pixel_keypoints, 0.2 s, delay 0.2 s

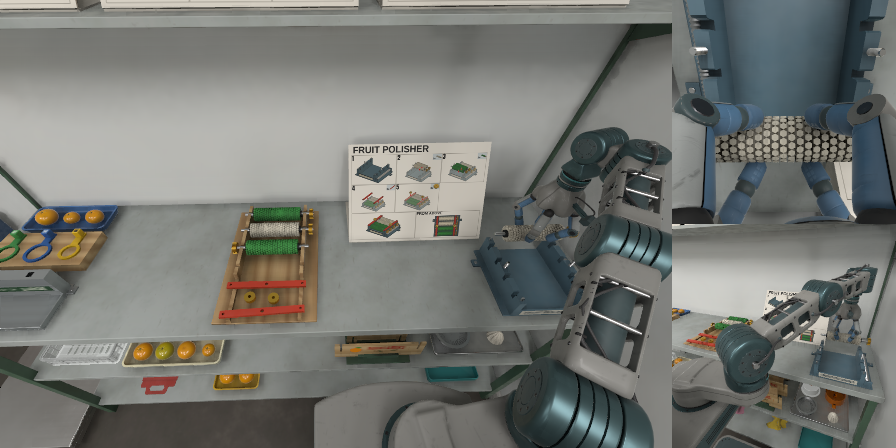R 548 15 796, 0 68 73, -73 -50 46, 59, tips 0 -39 156, 39 0 156, 0 39 156, -39 0 156. Base. Camera 720, 0 -68 -73

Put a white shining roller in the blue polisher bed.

R719460505708517509683500500t500521491i464500483m500465483r536500483
